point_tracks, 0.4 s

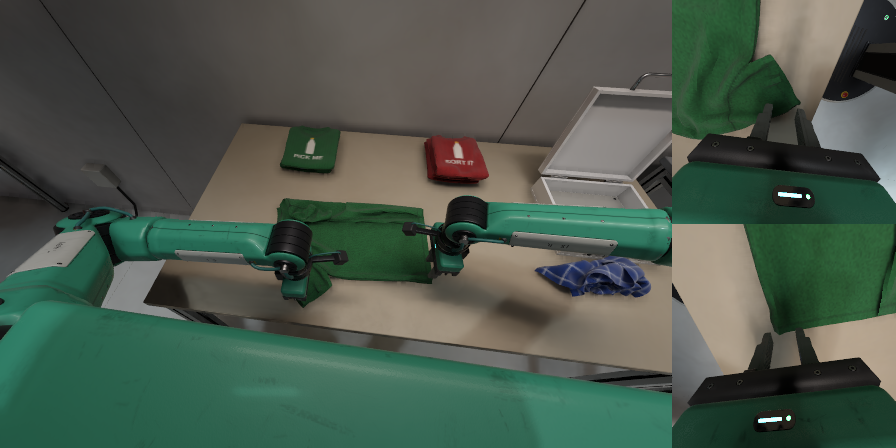R 244 108 667, 0 55 83, 8 -83 55, 34. L -81 154 636, 0 56 83, -7 83 -56, 34. Base. Head 8 55. Camera 1474, 0 -57 -82
0: (448.1, 242.2, 0.567)
1: (432.5, 275.5, 0.652)
2: (429.8, 255.9, 0.682)
10: (295.5, 265.7, 0.537)
11: (300.0, 297.7, 0.621)
12: (303.2, 276.2, 0.651)
base: (0.000, 0.000, 0.000)
head: (0.139, 0.960)

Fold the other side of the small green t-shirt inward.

0: (447.5, 242.6, 0.568)
1: (432.2, 276.2, 0.652)
2: (429.4, 256.6, 0.683)
10: (295.7, 266.5, 0.538)
11: (300.1, 298.8, 0.621)
12: (303.4, 277.3, 0.652)
